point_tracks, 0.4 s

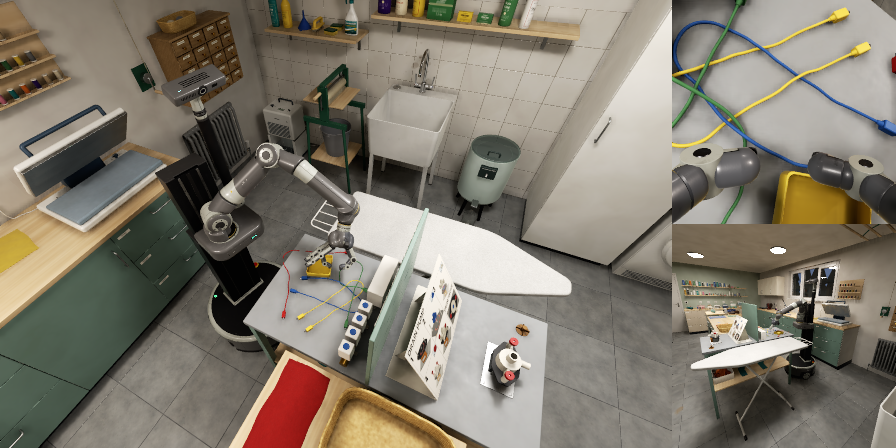R -4 193 1370, -20 95 22, -97 -15 -20, 32, tips 0 -29 158, 30 125 157, 0 27 160, -30 124 157. Base. Camera 2134, -4 -66 -75
0: (339.6, 241.2, 1.343)
1: (339.9, 267.7, 1.375)
2: (328.4, 266.2, 1.365)
3: (0.000, -0.029, 0.158)
4: (0.030, 0.125, 0.157)
5: (0.000, 0.027, 0.160)
6: (-0.030, 0.124, 0.157)
base: (0.000, 0.000, 0.000)

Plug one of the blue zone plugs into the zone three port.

0: (330.6, 241.4, 1.346)
1: (326.7, 267.0, 1.383)
2: (316.3, 261.9, 1.392)
3: (0.000, -0.028, 0.158)
